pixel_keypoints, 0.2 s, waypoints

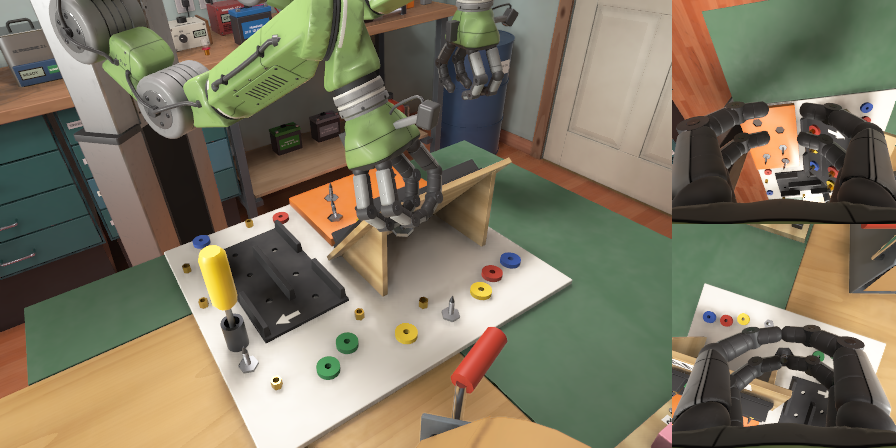R 98 -2 572, 42 87 27, -63 49 -60, 0, tips 18 -8 130, 18 5 130, -18 9 131, -18 -10 131. L 242 -240 856, 8 81 58, 38 52 -77, 30, tips 18 23 131, 18 -23 131, -18 -23 131, -18 23 131. Base. Camera 529, -7 -81 -59

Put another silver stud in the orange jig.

R542318552582439555573452551t500501499i500497498m500496498r500504498 L634204500636311502622300497t500500500i500500500m500500500r500500500 B500500500
